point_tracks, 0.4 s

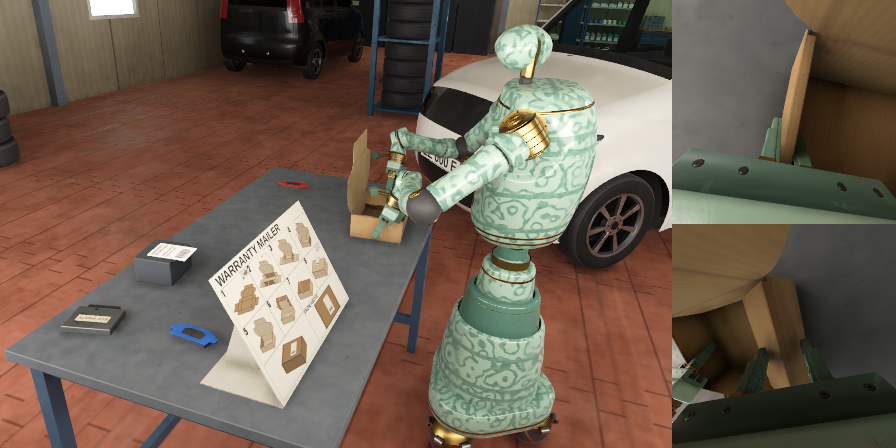R 195 -109 1896, -23 97 6, 22 -1 98, 45. L 133 31 1699, -46 76 46, 25 -38 89, 9. Base. Camera 1571, 4 -90 -43
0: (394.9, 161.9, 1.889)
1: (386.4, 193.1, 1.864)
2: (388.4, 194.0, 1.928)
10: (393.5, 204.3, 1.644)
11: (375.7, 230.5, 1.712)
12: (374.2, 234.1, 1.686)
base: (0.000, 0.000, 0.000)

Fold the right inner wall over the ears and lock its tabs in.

0: (396.9, 165.1, 1.875)
1: (385.8, 196.8, 1.867)
2: (388.0, 195.4, 1.930)
10: (393.8, 204.5, 1.646)
11: (375.5, 231.0, 1.711)
12: (374.1, 234.0, 1.688)
